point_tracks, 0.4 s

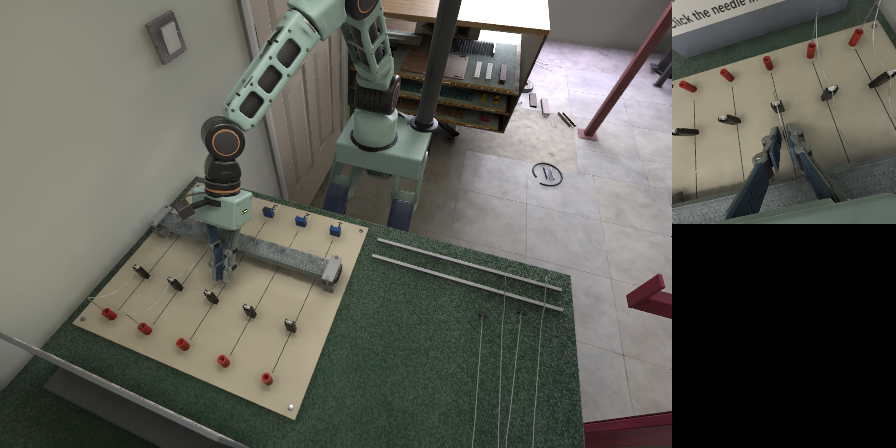R -239 100 693, -14 89 42, -94 -26 23, 13. Base. Camera 644, -2 -62 -78
0: (221.8, 219.4, 0.642)
1: (228.7, 272.8, 0.689)
2: (215.3, 268.3, 0.696)
base: (0.000, 0.000, 0.000)

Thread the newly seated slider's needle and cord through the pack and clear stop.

0: (225.5, 216.8, 0.652)
1: (230.8, 270.8, 0.695)
2: (217.2, 266.2, 0.702)
